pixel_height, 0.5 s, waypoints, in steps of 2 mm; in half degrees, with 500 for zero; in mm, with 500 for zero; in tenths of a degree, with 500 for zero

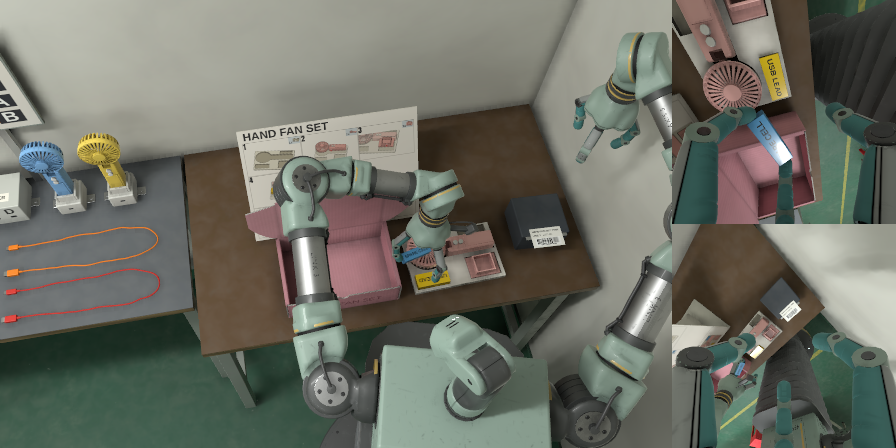R 498 1065 732, 0 100 0, 41 0 -91, 73, tips 0 -44 147, 39 22 146, -38 22 146. L 192 1357 619, -5 99 -16, 47 -11 -87, 85, tips 0 60 147, 40 -21 148, -41 -21 148. Base. Camera 2299, 0 89 46, 100 0 0

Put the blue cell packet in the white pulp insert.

R591140617500500500500t500500500i500500500m500499500 L477222447485530481485t500500500i491501499m509502499 B500500500
